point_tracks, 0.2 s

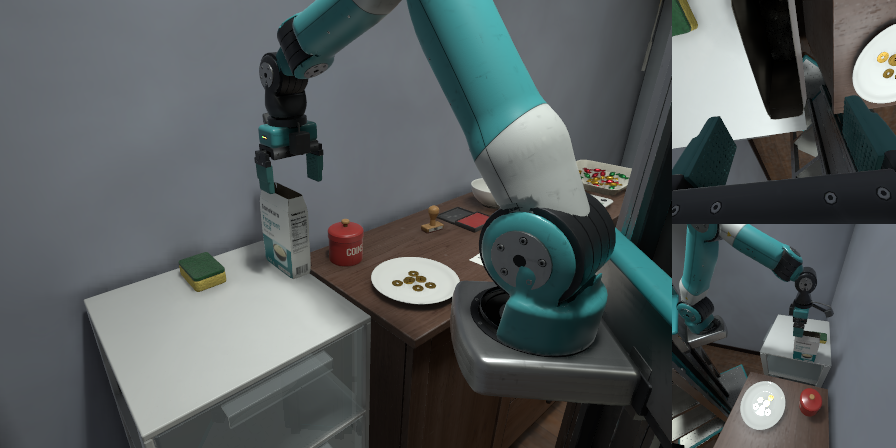R -83 -84 804, 2 91 41, 79 -27 55, 94. Camera 1343, -2 -91 -42
0: (286.2, 113.2, 0.755)
1: (263.8, 184.7, 0.773)
2: (315.4, 172.0, 0.836)

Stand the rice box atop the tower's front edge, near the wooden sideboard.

0: (283.3, 112.7, 0.763)
1: (261.1, 183.6, 0.781)
2: (312.4, 171.1, 0.844)
